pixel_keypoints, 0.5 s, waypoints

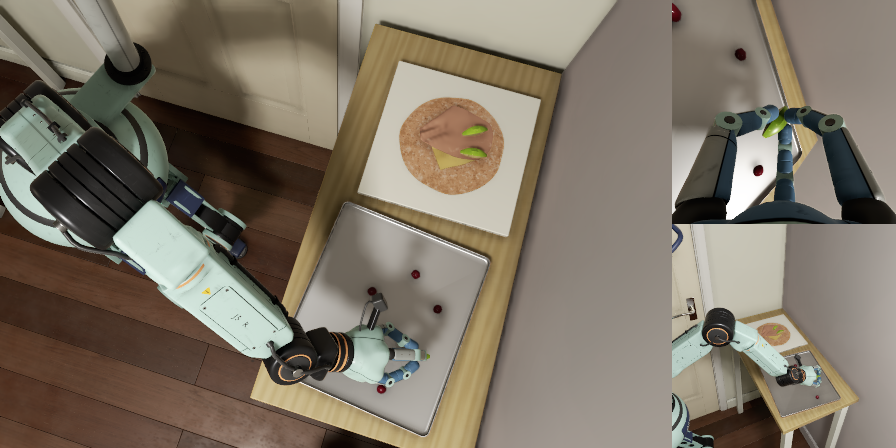R 133 222 936, 82 16 56, 26 76 -60, 12, tips 0 -16 146, 8 5 145, -14 10 147. Base. Camera 1036, 0 -25 -97

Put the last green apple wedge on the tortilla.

R549520534597524533602538541t500503499i500500500m503496498
